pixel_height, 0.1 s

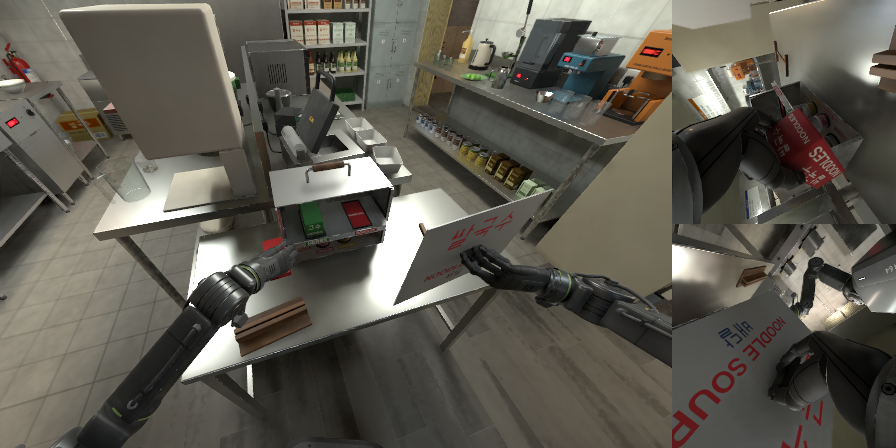R 305 410 329, -44 -3 90, -90 0 -44, 34, tips 12 20 104, 17 52 104, 1 82 105, -11 58 102, -23 60 92. L -149 474 372, -28 51 81, -95 0 -32, 50, tips 13 -9 105, 17 -71 105, 3 -72 106, -11 -66 102, -24 -67 92. Base. Camera 672, 0 70 72, 100 0 0

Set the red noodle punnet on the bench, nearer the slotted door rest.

R477253262500500500485t502533486i499500500m503462490r500500500l500501500 L300253221500503499485t499478496i499515498m500508499r500500500l500500500
